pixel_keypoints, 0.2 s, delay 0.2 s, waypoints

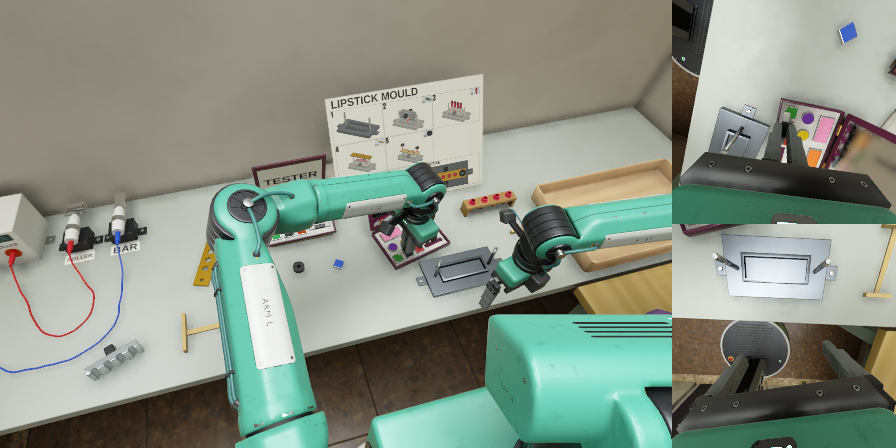R 356 140 865, -1 61 79, 89 -36 28, 110. L 170 52 985, -1 61 79, -48 -70 53, 8. Base. Camera 886, 0 -61 -80

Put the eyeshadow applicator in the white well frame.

R691552499 L605464552593507545598515549 B500500500
